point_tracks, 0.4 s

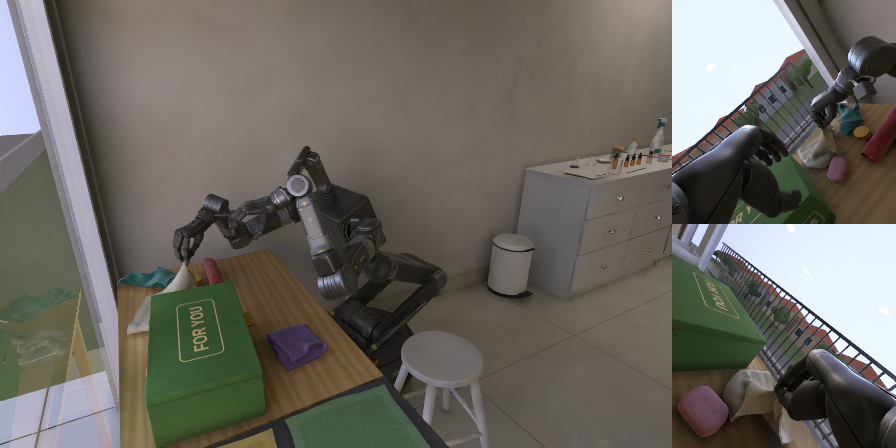R -492 115 1330, -17 98 -5, -40 -11 -91, 0, tips 16 50 121, 22 55 126, 3 56 126, -13 49 122, -27 51 109. L -274 26 1217, -36 89 28, 93 30 23, 48, tips 15 -15 124, 21 -78 125, 4 -78 125, -12 -79 121, -28 -81 109. Base. Camera 1419, -1 -94 -35
0: (193.3, 222.0, 1.336)
1: (188.8, 257.7, 1.339)
2: (184.4, 257.5, 1.321)
3: (0.016, 0.050, 0.121)
4: (0.022, 0.055, 0.126)
5: (0.003, 0.056, 0.126)
6: (-0.013, 0.049, 0.122)
7: (-0.027, 0.051, 0.109)
10: (256.8, 195.8, 1.183)
11: (255.7, 235.0, 1.225)
12: (233.8, 228.4, 1.209)
13: (0.015, -0.015, 0.124)
14: (0.021, -0.078, 0.125)
15: (0.004, -0.078, 0.125)
16: (-0.012, -0.079, 0.121)
17: (-0.028, -0.081, 0.109)
base: (0.000, 0.000, 0.000)

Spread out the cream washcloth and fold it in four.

0: (192.7, 214.8, 1.327)
1: (187.9, 250.7, 1.331)
2: (183.4, 250.4, 1.312)
3: (0.019, 0.069, 0.111)
4: (0.020, 0.038, 0.118)
5: (0.004, 0.046, 0.121)
10: (256.4, 196.4, 1.183)
11: (255.4, 235.6, 1.225)
12: (233.4, 229.0, 1.209)
16: (-0.012, -0.080, 0.121)
17: (-0.028, -0.082, 0.109)
